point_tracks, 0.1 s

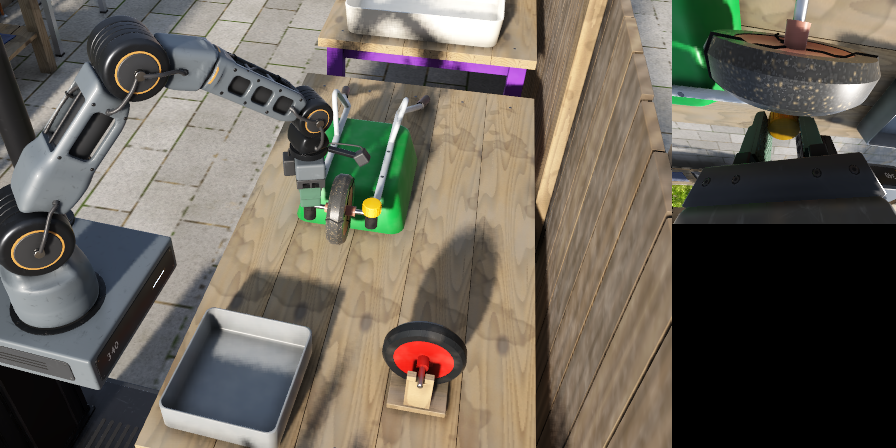R -51 -60 1345, -1 74 68, 11 67 -73, 34. Camera 1026, 1 -74 -68
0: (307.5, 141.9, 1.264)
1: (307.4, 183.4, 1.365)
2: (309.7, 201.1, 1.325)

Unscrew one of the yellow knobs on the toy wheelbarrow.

0: (307.0, 141.7, 1.263)
1: (303.9, 181.0, 1.369)
2: (313.3, 203.0, 1.320)
